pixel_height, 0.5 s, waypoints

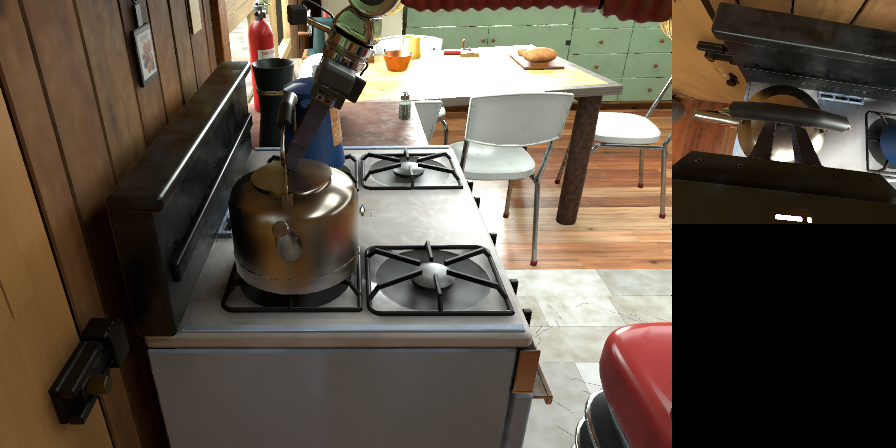R -74 331 811, -47 88 1, 3 0 100, 27. Camera 555, -1 49 87, 100 2 0

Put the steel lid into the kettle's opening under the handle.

R293159218500500504511
